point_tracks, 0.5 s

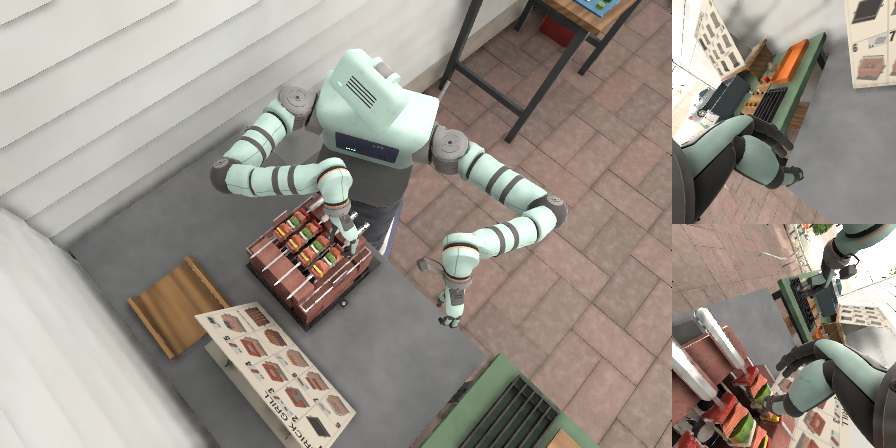R 6 52 1117, -34 53 77, 68 71 -19, 36, tips 12 15 105, 20 63 105, 6 64 105. L 264 219 1093, -11 39 92, -21 -91 36, 24, tips 12 -21 105, 20 -57 105, 5 -58 105. Base. Camera 1295, 6 -42 -91
0: (355.2, 218.0, 1.024)
1: (330.1, 235.7, 1.122)
2: (344.9, 251.5, 1.111)
3: (0.012, 0.015, 0.105)
4: (0.020, 0.063, 0.105)
5: (0.006, 0.064, 0.105)
10: (458.7, 299.9, 0.983)
11: (438.2, 302.2, 1.100)
12: (443.5, 319.5, 1.085)
13: (0.012, -0.021, 0.105)
14: (0.020, -0.057, 0.105)
15: (0.005, -0.058, 0.105)
base: (0.000, 0.000, 0.000)

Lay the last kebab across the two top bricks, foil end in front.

0: (365.7, 181.3, 0.997)
1: (339.0, 202.6, 1.095)
2: (354.4, 218.6, 1.085)
3: (0.012, 0.014, 0.105)
4: (0.020, 0.064, 0.105)
5: (0.005, 0.064, 0.105)
10: (458.8, 299.7, 0.983)
11: (438.3, 302.0, 1.100)
12: (443.6, 319.4, 1.085)
13: (0.012, -0.021, 0.104)
14: (0.019, -0.057, 0.105)
15: (0.005, -0.057, 0.105)
